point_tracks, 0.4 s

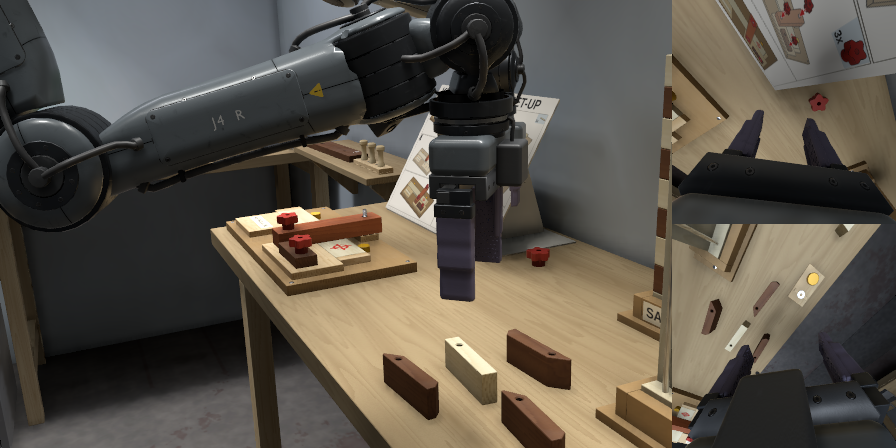R 124 38 671, 6 96 27, -41 27 -87, 94. L 265 -45 1240, 6 96 26, 93 4 -38, 56. Base. Camera 1222, -6 -96 -27
0: (470.0, 133.0, 0.639)
1: (486.3, 246.5, 0.720)
2: (455.0, 286.8, 0.621)
10: (493.3, 124.4, 1.208)
11: (517.0, 196.8, 1.225)
12: (471.3, 195.6, 1.254)
base: (0.000, 0.000, 0.000)

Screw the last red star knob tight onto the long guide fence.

0: (470.1, 132.9, 0.639)
1: (486.4, 246.4, 0.720)
2: (455.1, 286.7, 0.621)
10: (520.4, 126.9, 1.198)
11: (539.1, 195.8, 1.243)
12: (500.8, 202.5, 1.217)
